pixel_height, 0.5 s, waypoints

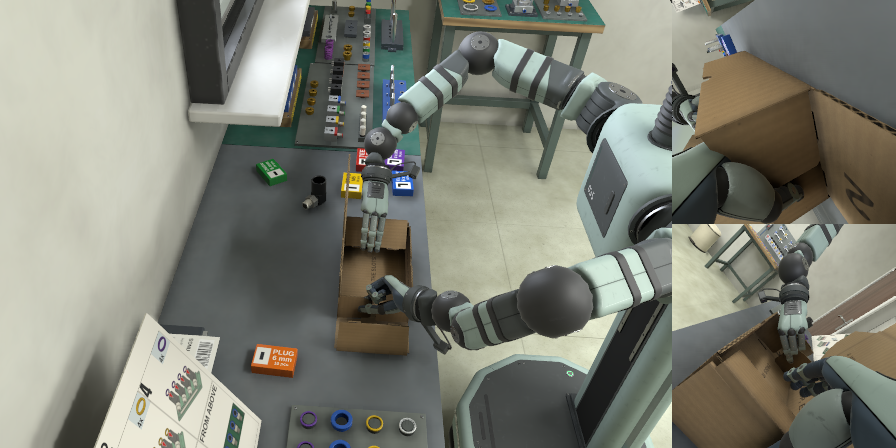R 110 878 972, -7 96 -26, -8 -26 -96, 81, tips 12 -8 104, 18 89 104, 4 90 105, -10 91 102. L 80 898 792, -86 51 0, -1 -1 -100, 0, tips 13 -37 103, 14 -46 104, 6 -38 53, -8 -36 47. Base. Camera 936, 2 66 76, 100 -3 0

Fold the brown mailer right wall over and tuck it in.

R374228074464500496500t500498500i500500500m500500500r500500501 L362309029499501501500t506471482i509533474m500500500r500500500 B500500500
